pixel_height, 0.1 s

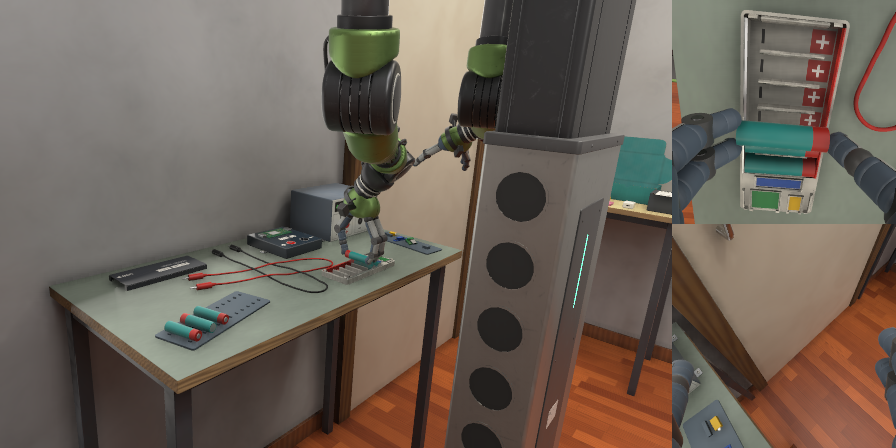R 313 187 1397, -12 65 75, 99 0 17, 126, tips 0 -75 146, 12 74 147, -12 74 147. L 70 357 1058, 0 100 0, -76 0 65, 60, tips 0 39 145, 12 -38 147, -12 -38 146. Base. Camera 404, 1 27 96, 100 -5 0

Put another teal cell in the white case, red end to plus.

R440162217500500500500i500500500m500500500 L357253044500500500485t500491499i500506499m500508499 B500500500
